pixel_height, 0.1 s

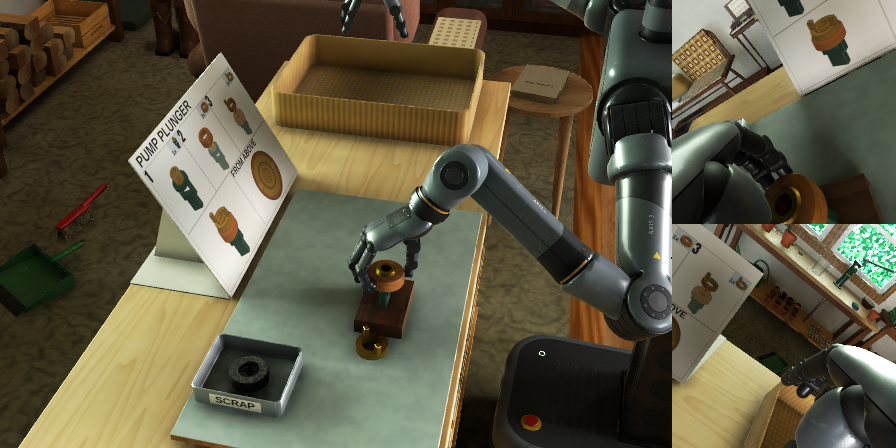R 72 677 1607, 0 100 0, -95 0 30, 96, tips 17 -13 122, 29 106 123, 6 107 125, -18 107 121. L 73 863 1061, 1 100 0, 99 -1 11, 53, tips 17 -12 123, 27 -82 125, 6 -82 125, -15 -75 121. Base. Camera 966, -1 59 81, 100 1 0

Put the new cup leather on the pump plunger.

R374028289 L385273097500500500485t501483498i499511499m500506499r500500500 B500500500
